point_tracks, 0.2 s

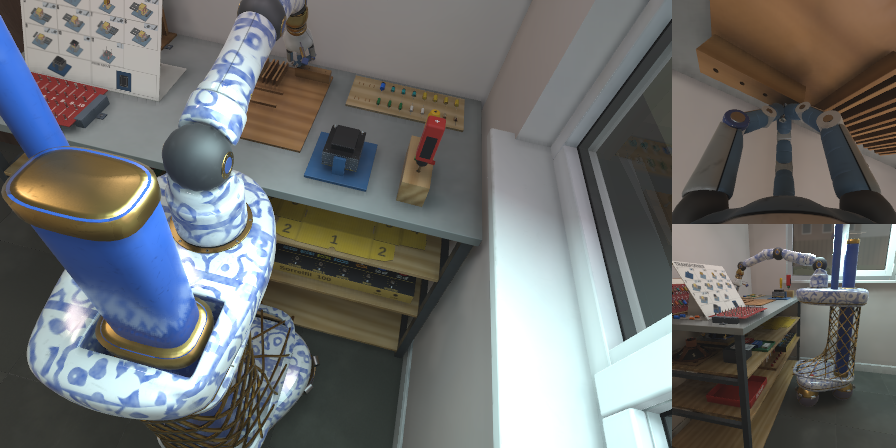R -115 -531 1319, 0 26 97, -97 -24 6, 0, tips 0 -9 146, 6 4 145, -6 4 146. Base. Camera 1628, 10 -62 -78
0: (296.7, 34.2, 1.203)
1: (302.9, 61.1, 1.318)
2: (297.0, 59.7, 1.319)
3: (0.000, -0.009, 0.146)
4: (0.006, 0.004, 0.145)
5: (-0.006, 0.004, 0.146)
base: (0.000, 0.000, 0.000)

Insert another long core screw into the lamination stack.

0: (296.9, 33.8, 1.201)
1: (303.1, 60.7, 1.317)
2: (297.2, 59.3, 1.318)
3: (0.000, 0.000, 0.141)
4: (-0.001, -0.001, 0.140)
5: (0.003, -0.002, 0.140)
